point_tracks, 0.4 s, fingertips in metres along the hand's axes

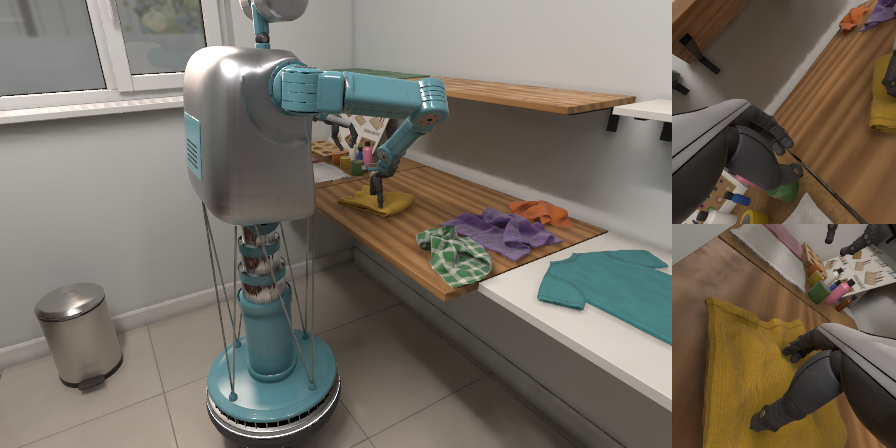R 142 -84 1453, 2 91 41, -15 -41 90, 88, tips 16 -3 125, 21 102 125, 3 100 125. L 39 -301 1621, 19 88 44, -97 25 -7, 23, tips 15 -28 124, 21 -67 126, 4 -66 125. Base. Camera 1328, -2 -91 -41
0: (377.0, 164.9, 1.404)
1: (380.2, 204.3, 1.404)
2: (372.7, 193.2, 1.502)
3 thumb: (0.016, -0.003, 0.125)
4 index: (0.021, 0.102, 0.125)
5 middle: (0.003, 0.100, 0.125)
10: (339.2, 113.7, 1.568)
11: (339.6, 146.0, 1.619)
12: (350.5, 143.4, 1.622)
13 thumb: (0.015, -0.028, 0.124)
14 index: (0.021, -0.067, 0.126)
15 middle: (0.004, -0.066, 0.125)
base: (0.000, 0.000, 0.000)

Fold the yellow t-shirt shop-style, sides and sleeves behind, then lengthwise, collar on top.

0: (375.5, 166.5, 1.401)
1: (381.4, 205.7, 1.404)
2: (368.8, 195.0, 1.498)
3 thumb: (0.016, -0.002, 0.125)
4 index: (0.021, 0.101, 0.126)
5 middle: (0.004, 0.099, 0.126)
10: (339.4, 113.7, 1.568)
11: (339.8, 146.0, 1.619)
12: (350.7, 143.4, 1.622)
